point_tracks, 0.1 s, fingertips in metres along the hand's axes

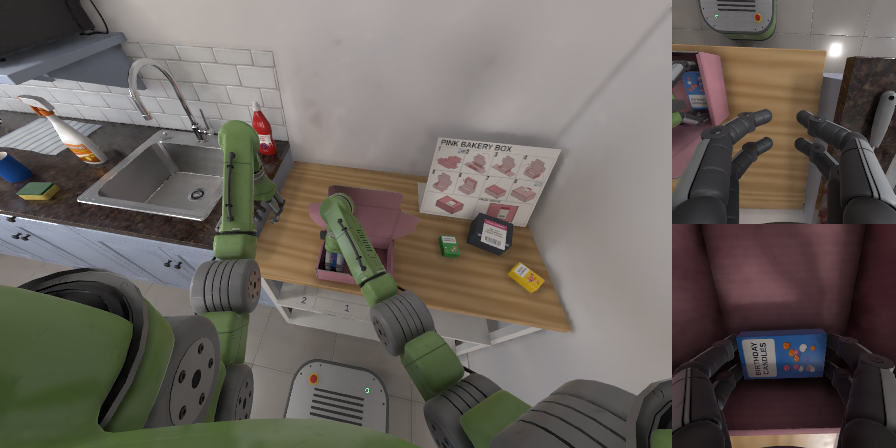R 2 114 800, -1 61 79, -17 78 -60, 90, tips 19 -55 147, 18 51 147, -18 51 147, -18 -54 146. L -210 -30 690, 0 61 80, -99 -14 10, 26, tips 18 21 147, 18 -21 147, -18 -21 147, -18 21 147. Base. Camera 1537, 0 -60 -80
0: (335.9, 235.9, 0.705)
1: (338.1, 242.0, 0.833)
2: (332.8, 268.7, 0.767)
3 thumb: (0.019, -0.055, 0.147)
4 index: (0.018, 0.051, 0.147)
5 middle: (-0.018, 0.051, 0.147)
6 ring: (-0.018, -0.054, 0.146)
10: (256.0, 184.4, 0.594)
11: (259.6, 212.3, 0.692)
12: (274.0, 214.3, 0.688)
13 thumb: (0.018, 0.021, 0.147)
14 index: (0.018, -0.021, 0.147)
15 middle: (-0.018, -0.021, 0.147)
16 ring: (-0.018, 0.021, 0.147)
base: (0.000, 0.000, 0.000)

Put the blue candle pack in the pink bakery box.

0: (335.8, 237.9, 0.712)
1: (337.7, 245.0, 0.836)
2: (333.2, 268.1, 0.780)
3 thumb: (0.019, -0.050, 0.148)
4 index: (0.018, 0.038, 0.147)
5 middle: (-0.018, 0.039, 0.147)
6 ring: (-0.018, -0.038, 0.147)
10: (255.8, 184.5, 0.594)
11: (259.4, 212.4, 0.691)
12: (273.8, 214.5, 0.687)
14 index: (0.018, -0.022, 0.147)
